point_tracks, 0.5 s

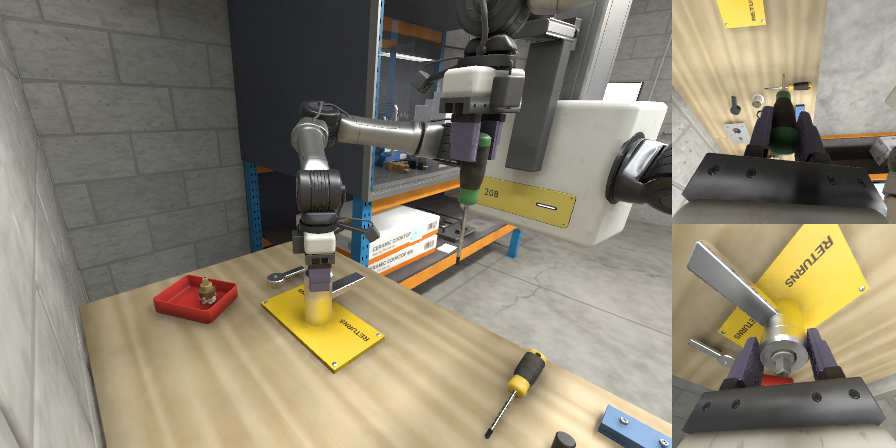R -34 102 620, -2 93 36, 13 36 -93, 54. L 194 -103 446, 0 94 35, 90 -16 42, 28. Base. Camera 426, 2 -93 -36
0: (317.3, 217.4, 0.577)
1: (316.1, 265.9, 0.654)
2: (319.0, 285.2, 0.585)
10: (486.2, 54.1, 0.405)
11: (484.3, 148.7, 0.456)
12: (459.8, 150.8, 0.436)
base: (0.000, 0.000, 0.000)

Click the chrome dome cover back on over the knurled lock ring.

0: (316.7, 216.4, 0.576)
1: (315.4, 263.0, 0.661)
2: (318.8, 286.9, 0.576)
10: (485.8, 54.2, 0.405)
11: (477.0, 149.3, 0.451)
12: (466.8, 150.2, 0.442)
